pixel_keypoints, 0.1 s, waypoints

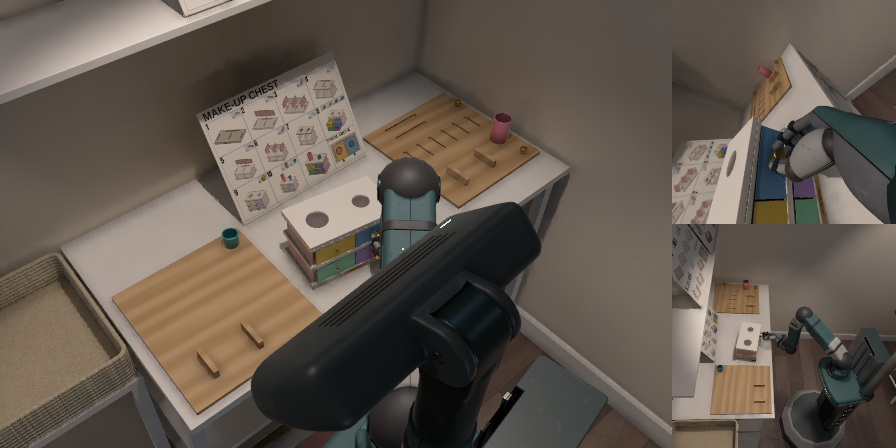R 98 32 1479, -52 -62 59, 76 -1 65, 11, tips 16 34 124, 24 60 125, 6 60 125. Base. Camera 1980, 0 -69 -73

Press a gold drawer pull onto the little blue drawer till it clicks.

R573576497540523500547522495t501515495i498491497m499494497 B500500500
